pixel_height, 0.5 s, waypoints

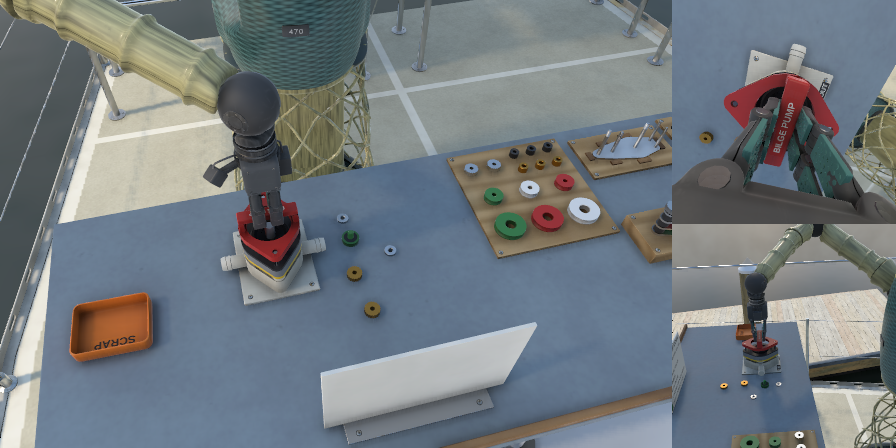R -122 728 604, 0 100 0, -23 0 97, 21. Base. Camera 879, 0 78 62, 100 0 0

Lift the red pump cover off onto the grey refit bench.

R278219201500465501479 B500500500
